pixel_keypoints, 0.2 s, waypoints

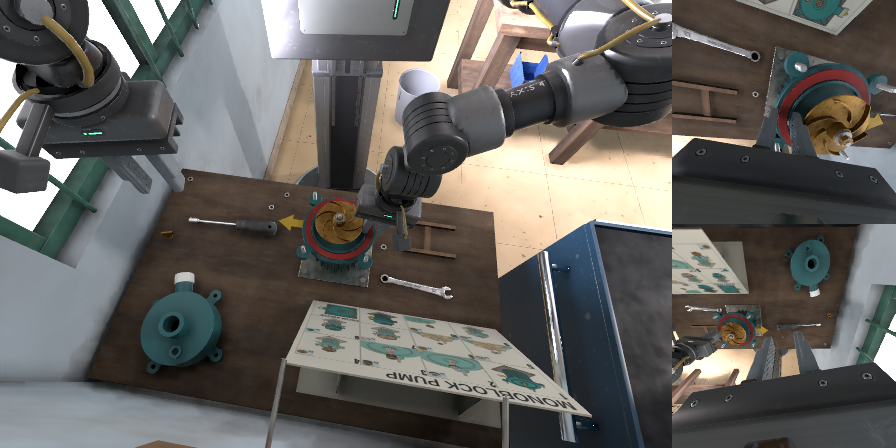R -208 -51 377, -1 44 90, -100 6 -4, 28. L 78 9 671, -17 42 89, -97 -22 -9, 19. Base. Camera 758, 1 -45 -89

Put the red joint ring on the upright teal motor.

R255313500 L561451452 B500500500
